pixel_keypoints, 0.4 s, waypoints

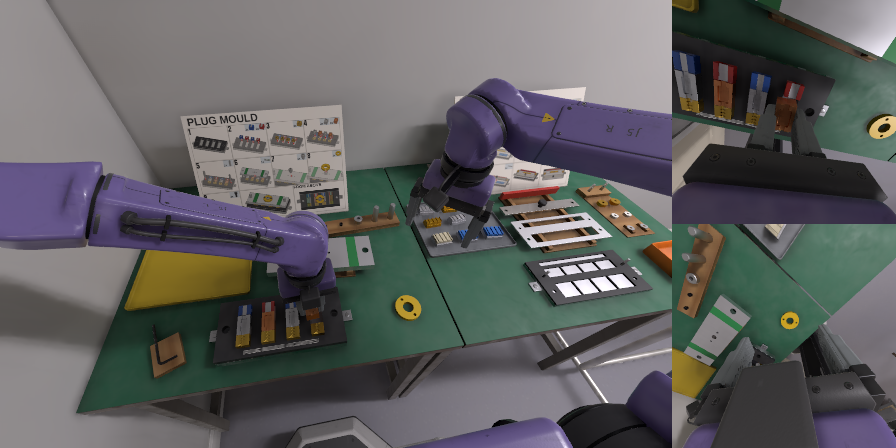R 189 6 499, 0 66 75, 86 38 -34, 94. L -51 164 547, 0 67 75, 97 -17 16, 26. Base. Camera 596, 0 -67 -74

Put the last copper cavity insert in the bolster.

R623426499 L474575502483620497473622507 B500500500
